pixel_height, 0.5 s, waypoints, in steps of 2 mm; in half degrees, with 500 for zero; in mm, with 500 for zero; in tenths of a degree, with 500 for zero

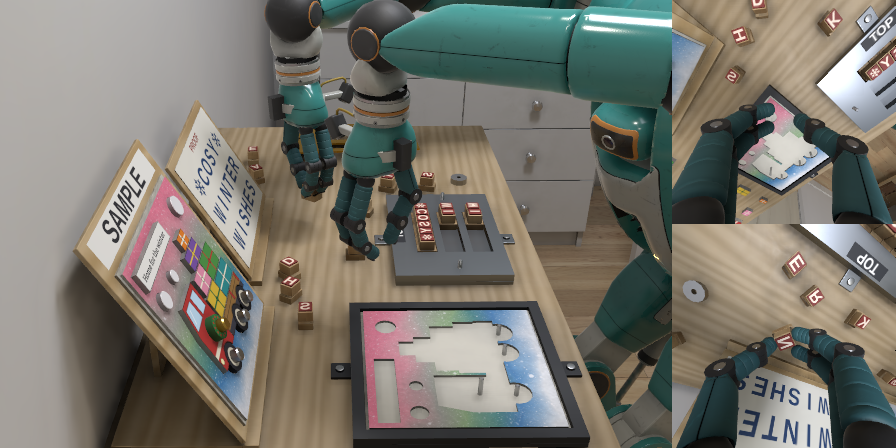R -44 491 1003, 6 100 -6, 51 -8 -85, 14, tips 0 -16 146, 12 16 146, -12 15 147. L 45 454 780, 0 100 1, 78 0 62, 20, tips 0 19 145, 12 -18 147, -12 -18 147. Base. Camera 1408, 0 49 87, 100 1 0

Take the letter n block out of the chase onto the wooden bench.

R305195447500500501486t500502499i500495499m500500500 L377236477500500500501t500500500i500500500m500501500 B500500500
